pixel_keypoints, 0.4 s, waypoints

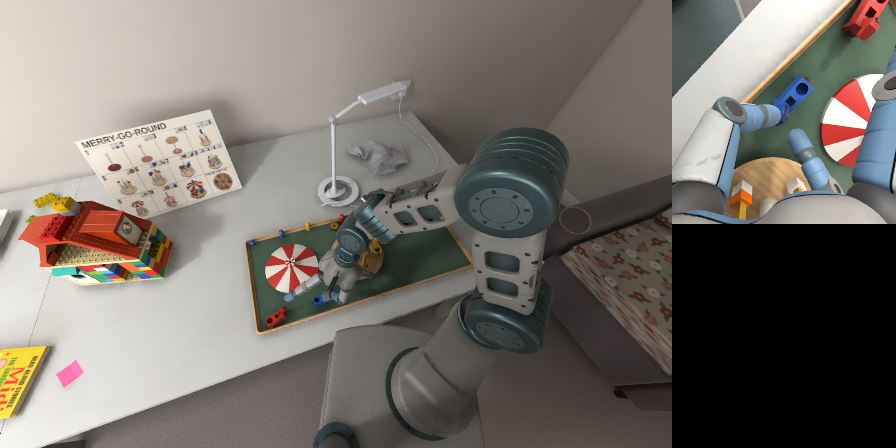R -12 180 724, -22 63 75, -36 -76 54, 18, tips 0 -18 157, 124 0 138, 0 19 157, -124 0 138. Base. Head 8 55. Camera 1525, 0 -57 -82

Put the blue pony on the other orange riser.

R505569537497610530492589535t500500500i500500500m500499500r500500500
